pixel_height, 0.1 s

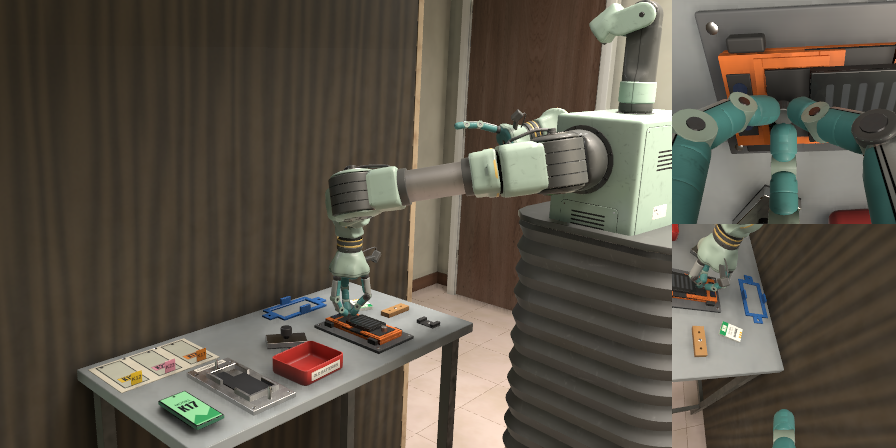R 344 258 1723, -92 32 -22, -27 -13 95, 142, tips 0 -82 147, 71 41 147, -71 41 147. L 38 603 1548, 0 100 1, 95 0 -30, 8, tips 0 11 146, 11 -6 146, -10 -6 146. Camera 648, 0 25 97, 100 -1 0

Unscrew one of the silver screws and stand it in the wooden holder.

R471155391 L347308046500448500492t500490495i487507492m511506494
